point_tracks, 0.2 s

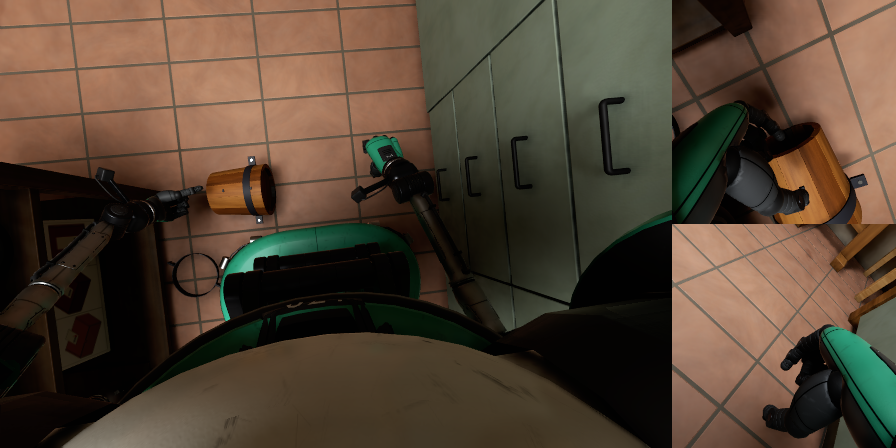R 90 -168 714, -7 -1 100, -30 -95 -3, 29, tips 15 16 124, 15 77 126, 6 44 74, -10 41 66, -21 39 60. L -402 -94 760, 71 -40 58, 62 -2 -78, 41, tips 15 -8 125, 15 -85 125, 6 -43 74, -10 -40 66, -21 -39 59. Base. Head -8 62. Camera 962, 7 1 -100
0: (379.1, 147.6, 0.595)
1: (371.4, 168.7, 0.715)
2: (365.9, 151.2, 0.714)
3: (0.015, 0.016, 0.124)
4: (0.015, 0.077, 0.126)
5: (0.006, 0.044, 0.074)
6: (-0.010, 0.041, 0.066)
7: (-0.021, 0.039, 0.060)
10: (146.0, 205.3, 0.691)
11: (195.7, 188.6, 0.736)
12: (191.2, 191.2, 0.784)
13: (0.015, -0.008, 0.125)
14: (0.015, -0.085, 0.125)
15: (0.006, -0.043, 0.074)
16: (-0.010, -0.040, 0.066)
17: (-0.021, -0.039, 0.059)
base: (0.000, 0.000, 0.000)
head: (-0.141, 1.081)

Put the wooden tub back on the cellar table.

0: (379.2, 147.6, 0.595)
1: (371.4, 168.7, 0.715)
2: (365.9, 151.2, 0.714)
3: (0.015, 0.017, 0.125)
10: (150.9, 205.2, 0.704)
11: (199.4, 188.7, 0.748)
12: (194.9, 191.3, 0.797)
13: (0.015, -0.007, 0.124)
16: (-0.010, -0.040, 0.065)
17: (-0.021, -0.039, 0.060)
